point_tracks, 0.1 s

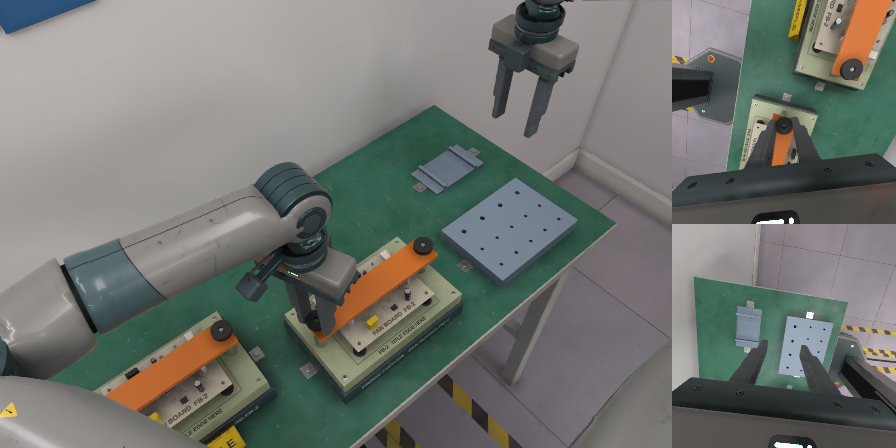R 315 -185 923, 7 64 77, 61 58 -54, 60. L -29 140 774, 8 63 77, -87 -34 36, 30. Base. Camera 819, -7 -63 -77
0: (528.2, 58.3, 0.830)
1: (496.2, 107.7, 0.944)
2: (532.4, 129.1, 0.901)
10: (305.6, 272.3, 0.681)
11: (300.9, 310.9, 0.783)
12: (329.8, 324.4, 0.765)
base: (0.000, 0.000, 0.000)

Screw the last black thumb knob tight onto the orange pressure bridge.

0: (528.3, 58.3, 0.831)
1: (496.3, 107.7, 0.944)
2: (532.5, 129.1, 0.901)
10: (305.6, 273.1, 0.682)
11: (304.8, 311.7, 0.784)
12: (326.2, 325.0, 0.767)
